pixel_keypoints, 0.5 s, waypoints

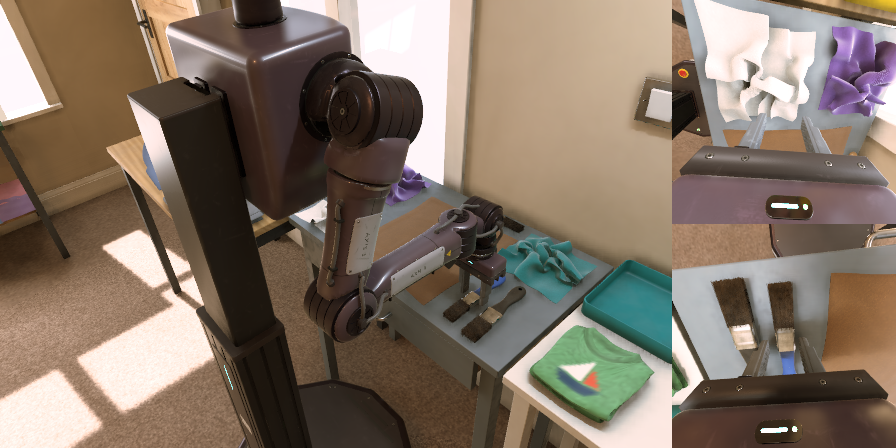R 303 151 1069, 10 80 59, -61 -42 67, 42. L 54 -91 1322, 26 69 67, 75 -59 31, 50. Base. Camera 1613, -10 -80 -59

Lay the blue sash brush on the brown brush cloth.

R640546507646618507624596507 L508397500 B500501500
